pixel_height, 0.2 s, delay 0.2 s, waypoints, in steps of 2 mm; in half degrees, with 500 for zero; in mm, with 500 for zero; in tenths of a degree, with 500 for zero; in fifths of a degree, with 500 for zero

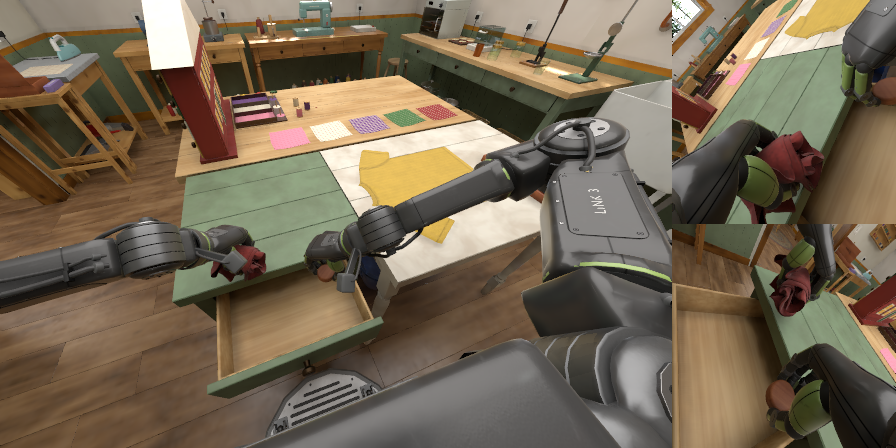R -26 479 265, 1 100 -1, -91 1 42, 35, tips 15 20 124, 21 70 125, 4 71 125, -12 64 122, -28 67 109. L -212 446 273, -1 100 0, -20 0 -98, 25, tips 16 -27 125, 21 -67 126, 4 -67 126, -13 -62 121, -28 -64 109. Base. Head -18 49. Camera 1308, 0 75 66, 100 0 0

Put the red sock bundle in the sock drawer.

R326279407500500500486t501511498i500492498m500496499r500501500l500500500 L250300415499518500497t499498500i500502499m500500500r500501500l500500500 B500500500
